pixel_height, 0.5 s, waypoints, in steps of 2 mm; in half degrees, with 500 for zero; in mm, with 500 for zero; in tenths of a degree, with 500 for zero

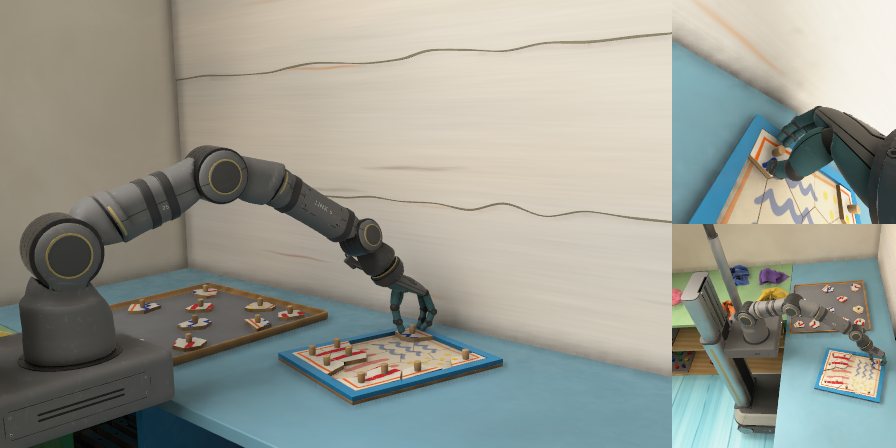R 130 439 1457, 0 100 4, 94 -1 35, 29, tips 10 18 104, 17 60 105, 3 60 105. Base. Camera 1228, -1 16 99, 100 3 0

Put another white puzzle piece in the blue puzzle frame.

R408311408500498500496t503502500i500498500m501499500 B500500500
